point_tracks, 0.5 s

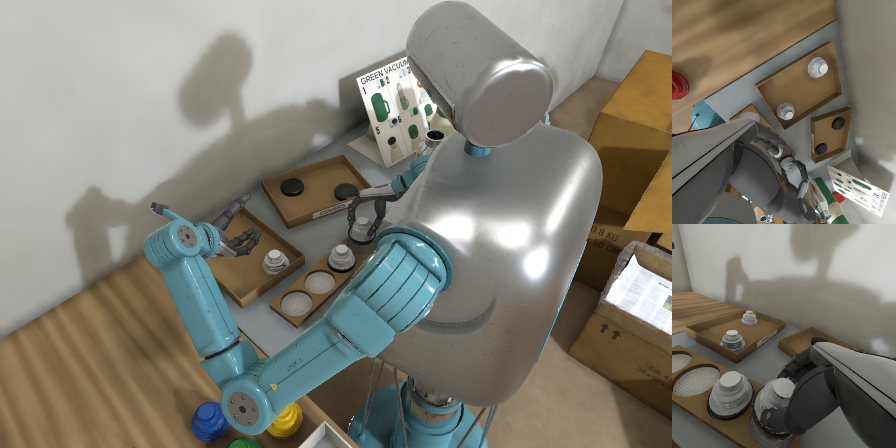R 68 5 1233, -32 89 33, -78 -44 44, 43, tips 17 17 124, 21 74 125, 3 76 125. L -180 -14 963, 51 -60 61, 0 -71 -70, 86, tips 15 4 124, 21 -97 125, 4 -97 126. Base. Camera 1796, -1 -72 -70
0: (376.6, 183.3, 1.194)
1: (370.6, 230.4, 1.219)
2: (351.3, 219.8, 1.247)
3: (0.017, 0.017, 0.124)
4: (0.021, 0.074, 0.125)
5: (0.003, 0.076, 0.125)
10: (208.2, 253.4, 0.889)
11: (244.1, 196.5, 0.926)
12: (251.0, 234.0, 1.000)
13: (0.015, 0.004, 0.124)
14: (0.021, -0.097, 0.125)
15: (0.004, -0.097, 0.126)
base: (0.000, 0.000, 0.000)

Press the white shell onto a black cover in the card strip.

0: (375.7, 185.5, 1.194)
1: (367.9, 231.0, 1.225)
2: (353.3, 223.0, 1.246)
3: (0.018, 0.050, 0.115)
4: (0.020, 0.055, 0.120)
5: (0.004, 0.064, 0.122)
10: (208.2, 253.4, 0.889)
11: (244.1, 196.6, 0.926)
12: (251.0, 234.0, 1.000)
15: (0.004, -0.098, 0.125)
